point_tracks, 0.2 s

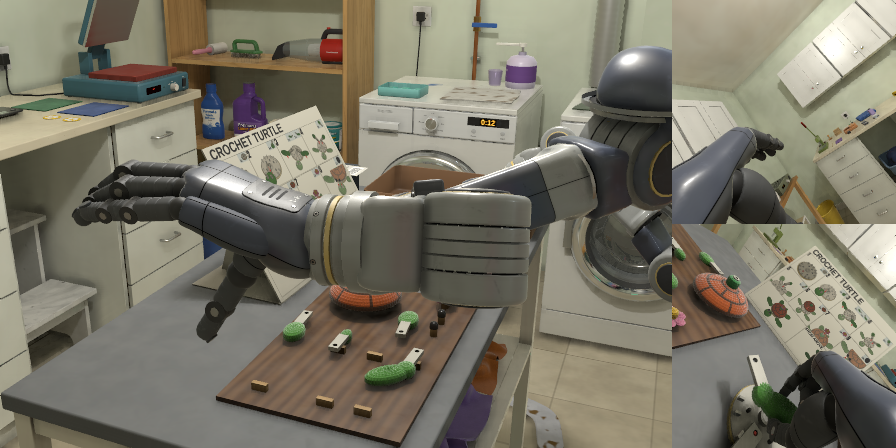R 251 18 1458, -23 87 44, -97 -24 -4, 15, tips 15 26 124, 15 69 125, 6 45 63, -10 43 56, -22 42 51. L -130 31 564, -73 53 43, 62 78 9, 96, tips 15 12 123, 21 -106 124, 4 -106 125, -13 -107 122, -28 -104 102. Base. Camera 597, 0 -94 -35
0: (486.1, 176.3, 1.406)
1: (474.9, 234.5, 1.459)
2: (457.2, 230.1, 1.458)
3: (0.015, 0.026, 0.124)
4: (0.015, 0.069, 0.125)
5: (0.006, 0.045, 0.063)
6: (-0.010, 0.043, 0.056)
7: (-0.022, 0.042, 0.051)
10: (271.2, 174.4, 0.512)
11: (208.6, 324.8, 0.569)
12: (108.6, 203.5, 0.559)
13: (0.015, 0.012, 0.123)
14: (0.021, -0.106, 0.124)
15: (0.004, -0.106, 0.125)
16: (-0.013, -0.107, 0.122)
17: (-0.028, -0.104, 0.102)
base: (0.000, 0.000, 0.000)

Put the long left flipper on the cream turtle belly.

0: (490.3, 173.3, 1.456)
1: (480.2, 230.5, 1.504)
2: (470.1, 228.5, 1.505)
3: (0.017, 0.044, 0.119)
4: (0.017, 0.052, 0.121)
5: (0.006, 0.044, 0.064)
6: (-0.010, 0.042, 0.056)
7: (-0.021, 0.041, 0.051)
10: (271.1, 173.9, 0.512)
11: (208.6, 324.4, 0.569)
12: (108.6, 203.1, 0.559)
